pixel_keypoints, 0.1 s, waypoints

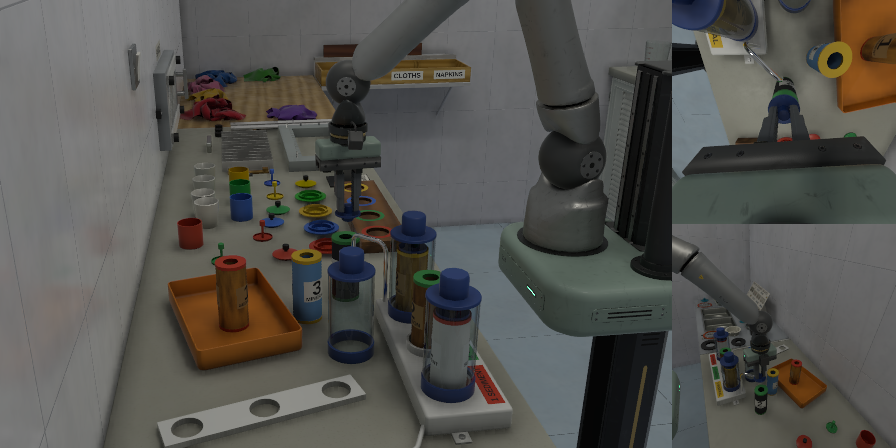R 22 -37 1348, 0 93 37, -98 8 -20, 16. Base. Camera 660, 0 -93 -37

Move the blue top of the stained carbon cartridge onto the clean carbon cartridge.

R511377502518470502503472503 B500500500
